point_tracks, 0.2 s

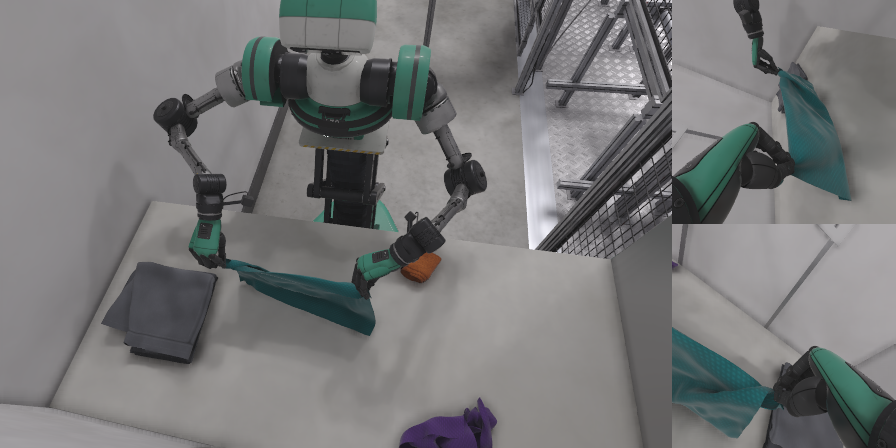R -310 106 1014, 5 64 76, -20 76 -62, 0, tips 15 40 124, 22 50 126, 3 44 124, -13 47 121, -28 49 109. L 78 159 950, -10 79 61, 99 10 4, 0, tips 18 -44 124, 22 -51 126, 7 -52 126, -13 -47 122, -28 -49 110. Base. Camera 1950, -8 -49 -87
0: (206.4, 234.6, 0.922)
1: (221.8, 259.1, 1.020)
2: (218.8, 265.2, 1.008)
3: (0.015, 0.040, 0.124)
4: (0.022, 0.050, 0.126)
5: (0.003, 0.044, 0.124)
6: (-0.013, 0.047, 0.121)
7: (-0.028, 0.049, 0.109)
10: (373.4, 250.3, 0.877)
11: (369.6, 286.0, 0.950)
12: (361.7, 285.3, 0.949)
13: (0.018, -0.044, 0.124)
14: (0.022, -0.051, 0.126)
15: (0.007, -0.052, 0.126)
16: (-0.013, -0.047, 0.122)
17: (-0.028, -0.049, 0.110)
base: (0.000, 0.000, 0.000)

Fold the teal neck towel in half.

0: (207.0, 234.4, 0.927)
1: (222.4, 258.4, 1.025)
2: (219.5, 264.5, 1.013)
3: (0.021, 0.078, 0.102)
4: (0.018, 0.026, 0.113)
5: (0.005, 0.036, 0.119)
6: (-0.013, 0.047, 0.122)
10: (373.5, 249.3, 0.881)
11: (369.6, 284.9, 0.955)
12: (361.8, 284.2, 0.954)
13: (0.020, -0.081, 0.103)
14: (0.018, -0.027, 0.114)
15: (0.005, -0.039, 0.120)
17: (-0.027, -0.049, 0.110)
